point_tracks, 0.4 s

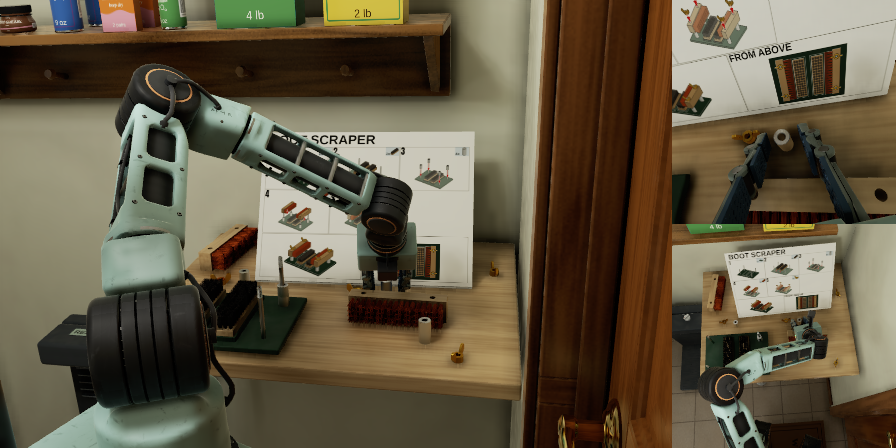R 92 112 1297, 6 49 87, 100 -2 -6, 42. Base. Camera 1414, -5 -94 -35
0: (385.7, 254.6, 1.193)
1: (368.6, 284.8, 1.299)
2: (402.7, 284.2, 1.296)
base: (0.000, 0.000, 0.000)

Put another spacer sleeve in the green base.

0: (385.7, 254.7, 1.193)
1: (377.7, 284.7, 1.299)
2: (393.6, 284.4, 1.297)
